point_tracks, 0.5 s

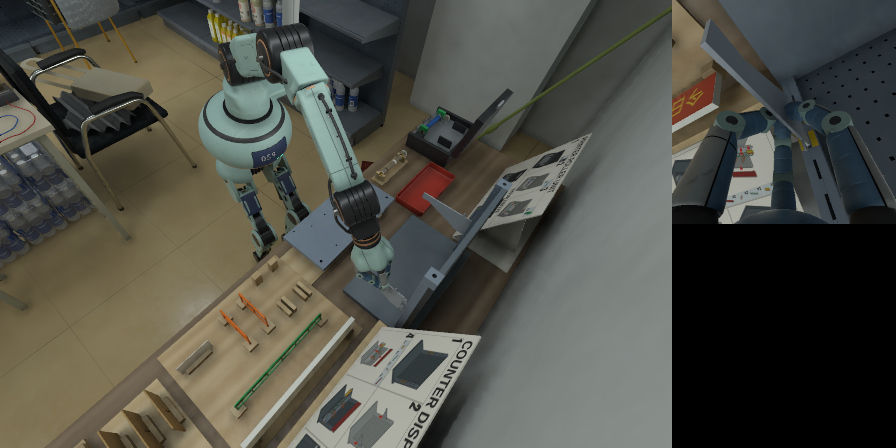R 108 143 812, 27 73 63, 95 -8 -31, 0, tips 0 -6 145, 8 4 146, -5 2 145. Base. Camera 898, 5 -57 -82
0: (369.5, 248.2, 0.736)
1: (375.6, 282.2, 0.815)
2: (383.8, 281.9, 0.809)
3: (0.000, -0.006, 0.145)
4: (0.008, 0.004, 0.146)
5: (-0.005, 0.002, 0.145)
base: (0.000, 0.000, 0.000)

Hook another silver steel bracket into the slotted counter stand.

0: (371.4, 250.0, 0.732)
1: (370.9, 284.1, 0.816)
2: (392.3, 283.5, 0.800)
3: (0.000, 0.017, 0.128)
4: (-0.024, -0.014, 0.118)
5: (0.024, -0.014, 0.118)
